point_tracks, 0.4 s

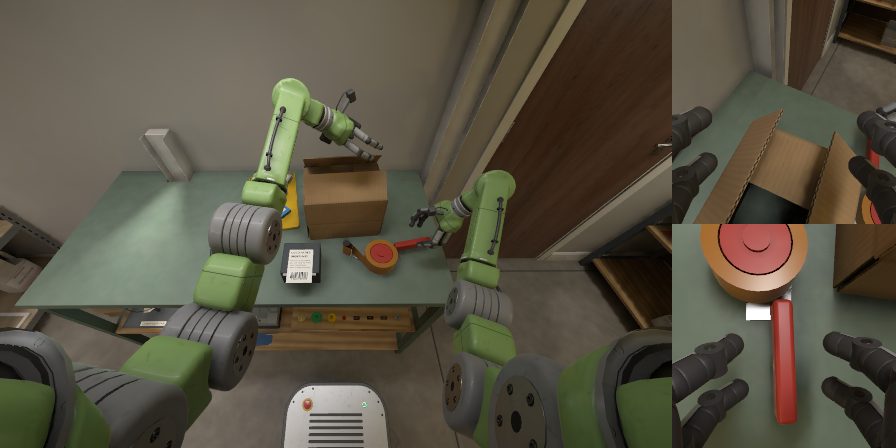R 273 32 792, -45 48 75, -18 -87 45, 54, tips 19 -35 147, 18 35 146, -18 36 147, -18 -35 147. L 80 -240 709, 70 10 70, 45 71 -55, 100, tips 19 58 146, 18 -58 147, -18 -58 147, -18 58 147. Base. Head 0 52. Camera 1613, 0 -61 -79
0: (449.2, 213.8, 0.701)
1: (423.5, 243.3, 0.775)
2: (415.8, 222.9, 0.808)
3: (0.019, -0.035, 0.147)
4: (0.018, 0.035, 0.146)
5: (-0.018, 0.036, 0.147)
6: (-0.018, -0.035, 0.147)
10: (333.2, 124.1, 0.624)
11: (373.8, 151.3, 0.676)
12: (352.5, 129.6, 0.742)
13: (0.019, 0.058, 0.146)
14: (0.018, -0.058, 0.147)
15: (-0.018, -0.058, 0.147)
16: (-0.018, 0.058, 0.147)
base: (0.000, 0.000, 0.000)
head: (-0.001, 0.908)

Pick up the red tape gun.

0: (446.8, 215.6, 0.711)
1: (421.7, 244.6, 0.785)
2: (414.0, 224.5, 0.818)
3: (0.019, -0.034, 0.147)
4: (0.018, 0.034, 0.146)
5: (-0.018, 0.035, 0.147)
10: (334.3, 124.3, 0.626)
11: (374.7, 151.5, 0.678)
12: (353.3, 129.8, 0.744)
13: (0.019, 0.058, 0.147)
base: (-0.001, 0.001, 0.000)
head: (-0.004, 0.907)
